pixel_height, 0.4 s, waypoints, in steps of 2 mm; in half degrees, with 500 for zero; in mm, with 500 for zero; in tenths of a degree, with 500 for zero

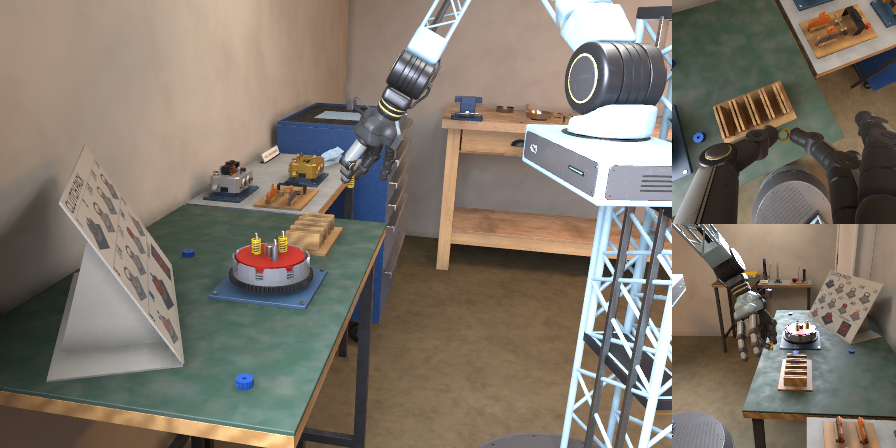R 51 339 1483, -40 86 30, 60 0 80, 13, tips 0 -19 175, 30 100 174, 0 17 178, -30 100 174. Base. Camera 1353, 1 30 95, 100 -3 0

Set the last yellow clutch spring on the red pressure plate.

R329159531500500500487t500507498i500494502m500489496r500494503 B500500500
